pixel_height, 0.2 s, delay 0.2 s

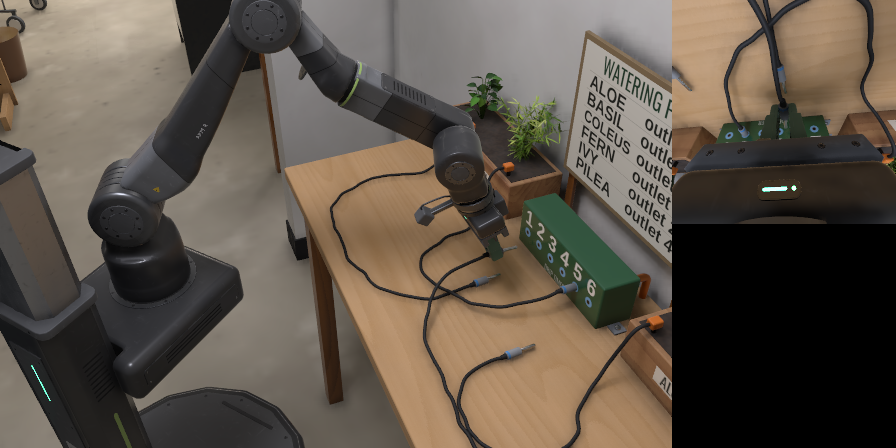R 224 828 938, 33 94 9, -27 1 96, 12. Base. Camera 905, -4 62 78, 100 7 0

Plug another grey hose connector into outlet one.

R497233057500497500495 B500500500
